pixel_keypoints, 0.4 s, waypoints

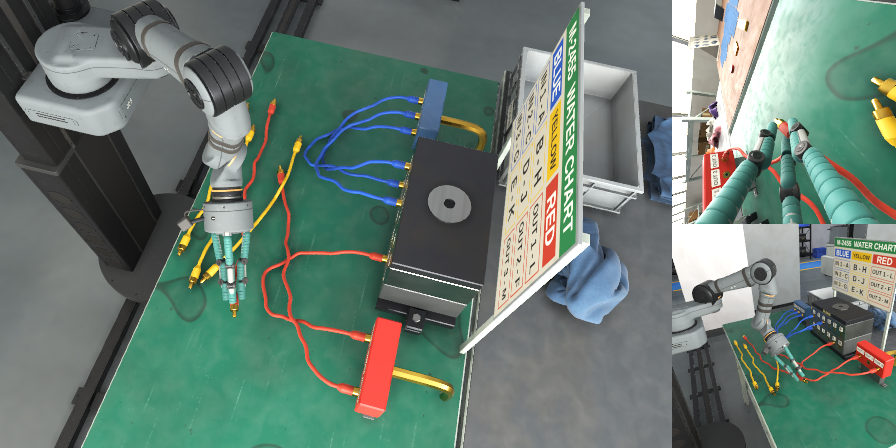R -217 149 1046, 3 99 13, -91 -2 42, 21. Base. Camera 1081, 6 -48 -88

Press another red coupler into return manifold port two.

R399549451430625464417631455 B500500500
